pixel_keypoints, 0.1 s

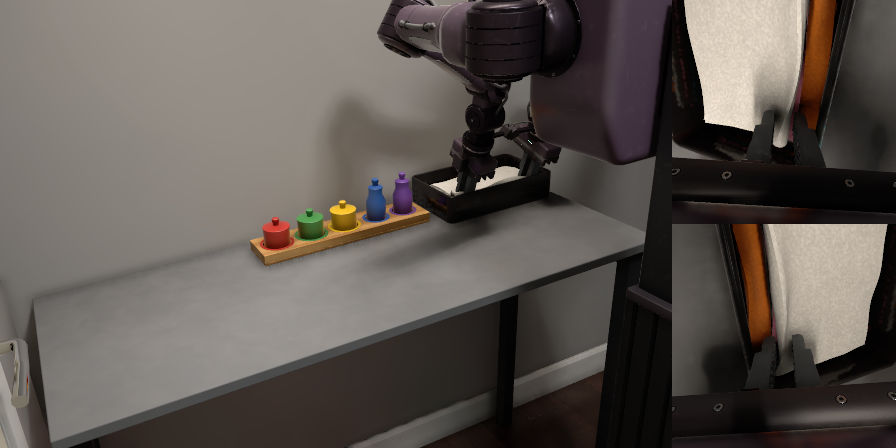R 465 -118 1631, -8 74 67, -43 -63 64, 15. L 300 -77 1562, -9 74 67, 44 63 -64, 17. Base. Camera 646, -7 -91 -41

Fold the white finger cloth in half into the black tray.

R702366499693432499684420499 L638387499631457498621441500 B500500500
